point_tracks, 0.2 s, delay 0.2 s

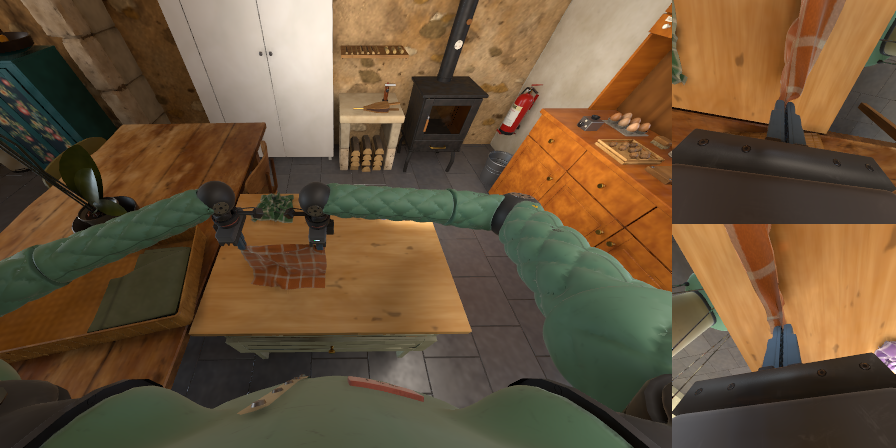R -52 69 744, -1 64 77, 0 -77 64, 2. L -305 67 745, 0 64 77, 0 77 -64, 2. Base. Head 0 50. Camera 1608, 0 -64 -77
0: (317.0, 220.6, 0.651)
1: (318.9, 247.3, 0.737)
2: (319.2, 241.7, 0.751)
10: (227.9, 219.8, 0.652)
11: (240.1, 246.6, 0.738)
12: (241.9, 241.0, 0.752)
base: (0.000, 0.000, 0.000)
head: (-0.002, 0.872)

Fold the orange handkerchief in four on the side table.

0: (318.3, 218.1, 0.704)
1: (319.9, 243.0, 0.791)
2: (320.2, 238.2, 0.804)
10: (235.9, 217.3, 0.705)
11: (246.5, 242.4, 0.791)
12: (248.0, 237.3, 0.805)
